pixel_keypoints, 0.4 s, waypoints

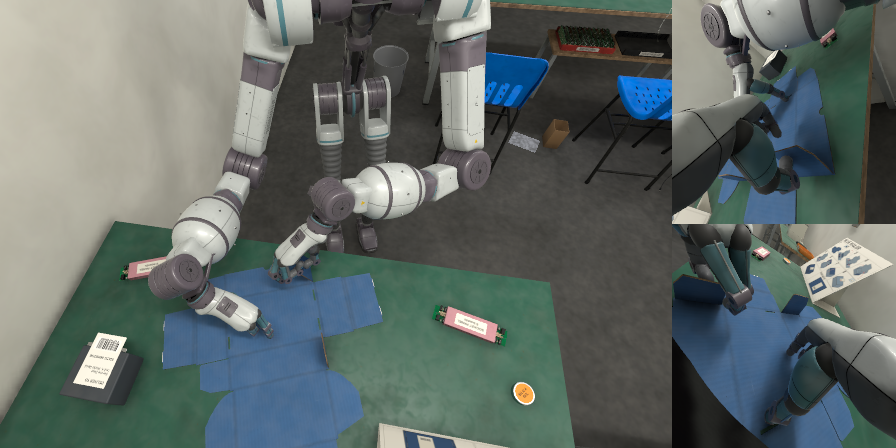R -226 258 907, 2 51 86, 87 42 -26, 71, tips 21 -4 153, 21 120 155, 9 54 83. L -101 137 938, 7 72 69, 83 -42 36, 24, tips 27 -29 131, 24 -92 135, 8 -55 93. Base. Camera 930, -2 -50 -86

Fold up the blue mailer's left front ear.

R403627518404637514427657518t500505501i500495501m500500504 L446539539456581531439591521t498502502i500500500m500501499 B500500500
